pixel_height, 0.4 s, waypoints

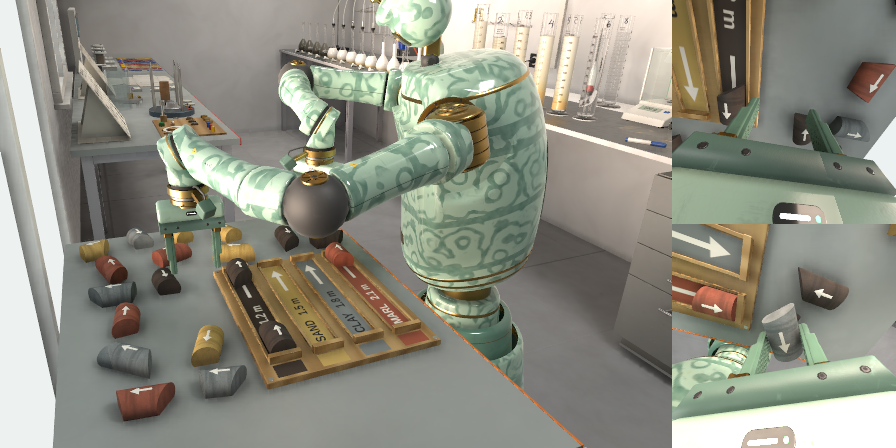R -28 442 1122, 0 100 0, -81 0 58, 41. L -246 450 877, 1 100 -1, -94 1 -34, 66. Base. Camera 526, 1 39 92, 100 -2 0

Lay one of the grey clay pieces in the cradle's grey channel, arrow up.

R311227083499424500492 L149278075499506501500 B500500500
